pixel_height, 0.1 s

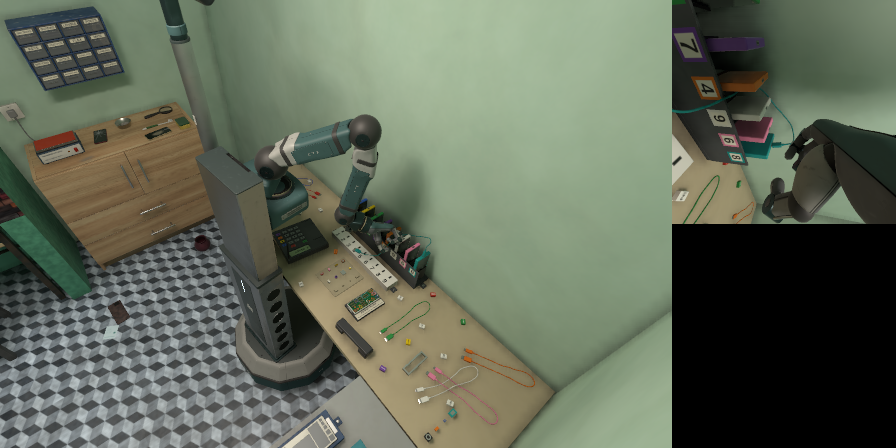R 237 1042 856, 48 65 -59, 85 -17 50, 19, tips 17 23 107, 17 71 108, 6 43 74. Base. Camera 1249, 1 73 69, 100 -1 0

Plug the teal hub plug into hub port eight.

R381249174513503517501t500499501i500500500m500500499 B500500500
